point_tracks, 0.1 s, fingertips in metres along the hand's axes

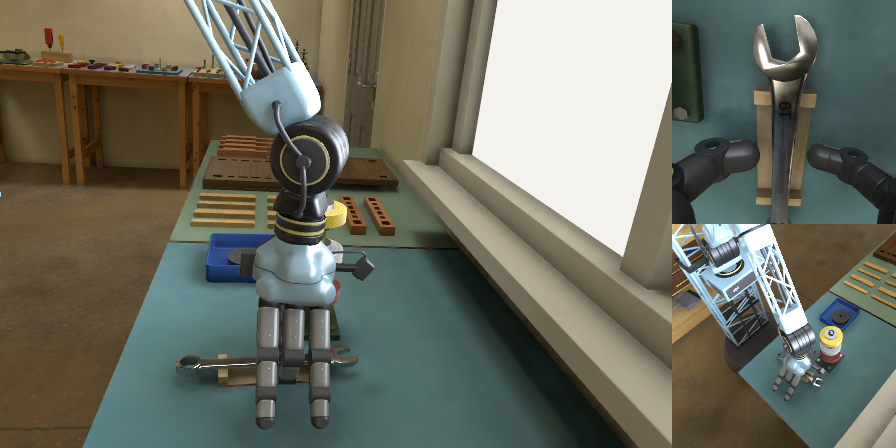R -74 178 726, -16 93 32, 21 35 -91, 40, tips 0 -33 158, 30 122 160, 0 30 161, -30 121 160. Camera 441, 8 -94 -34
0: (291.1, 276.8, 0.687)
1: (275.9, 347.1, 0.753)
2: (281.2, 373.6, 0.699)
3 thumb: (0.000, -0.033, 0.158)
4 index: (0.030, 0.122, 0.160)
5 middle: (0.000, 0.030, 0.161)
6 ring: (-0.030, 0.121, 0.160)

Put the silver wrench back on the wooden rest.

0: (291.7, 266.5, 0.683)
1: (276.5, 338.2, 0.749)
2: (281.8, 364.2, 0.694)
4 index: (0.030, 0.126, 0.156)
5 middle: (0.000, 0.030, 0.160)
6 ring: (-0.030, 0.125, 0.157)
